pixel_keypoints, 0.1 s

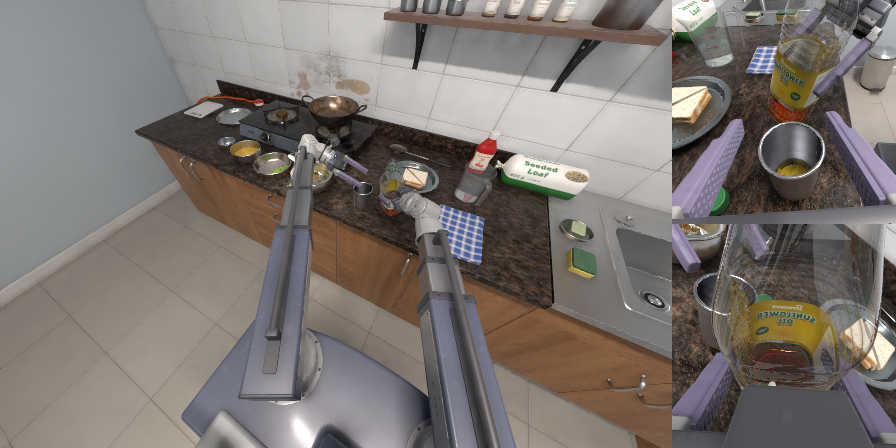R 207 -118 847, -18 -35 92, 90 -43 1, 74. L 100 -182 875, 86 49 11, -33 72 -61, 80. Camera 1564, 0 -64 -77

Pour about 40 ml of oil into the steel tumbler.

R572462517544461509564449523 L498405500
